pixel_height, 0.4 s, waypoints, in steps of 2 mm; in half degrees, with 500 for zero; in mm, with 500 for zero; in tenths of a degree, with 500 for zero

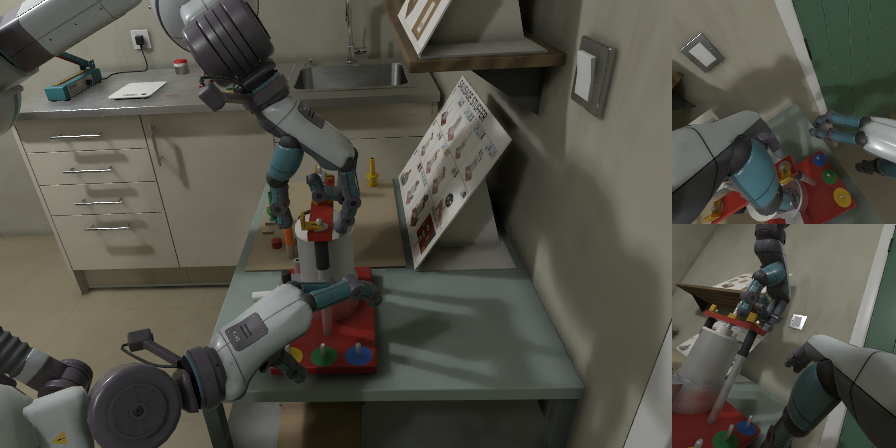R -34 445 480, 55 67 49, 64 -72 26, 119, tips 21 -14 152, 30 130 154, 6 130 154. L -49 337 592, -14 99 1, -99 -14 2, 36, tips 22 -19 153, 22 -97 155, 9 -54 92. Base. Camera 1419, -3 51 86, 100 6 0

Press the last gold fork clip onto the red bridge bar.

R328332487t500500500i500500500m500500500 L313220539500500500501t500500500i500500500m500500500 B500500500
